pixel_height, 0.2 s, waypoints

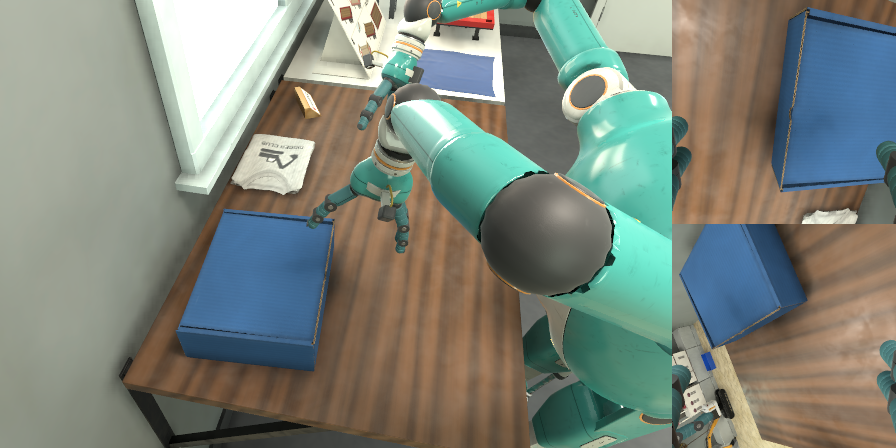R 89 576 824, -34 79 -52, 43 62 66, 126, tips 0 -75 146, 12 74 147, -12 74 146. L 43 583 549, -26 96 1, -96 -26 4, 126, tips 0 74 145, 12 -74 146, -12 -74 146. Base. Camera 825, 1 72 70, 100 -1 0

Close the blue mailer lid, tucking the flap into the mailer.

R377127249500500500500t500500500i500499500m500500500 L358231242500500500500t500501500i500500500m500500500 B500500500
